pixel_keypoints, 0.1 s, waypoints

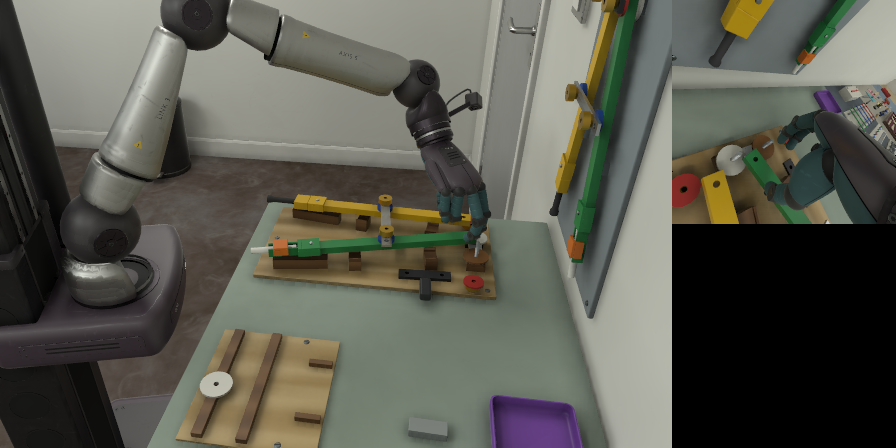R 201 0 952, 3 87 49, 48 42 -77, 51, tips 15 14 124, 24 80 125, 7 80 126, -10 40 66, -22 39 59. Base. Camera 593, -1 -84 -54

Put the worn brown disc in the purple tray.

R631401496607489496644513502t500500500i500500500m500500500r500500500l501501499 B499500500
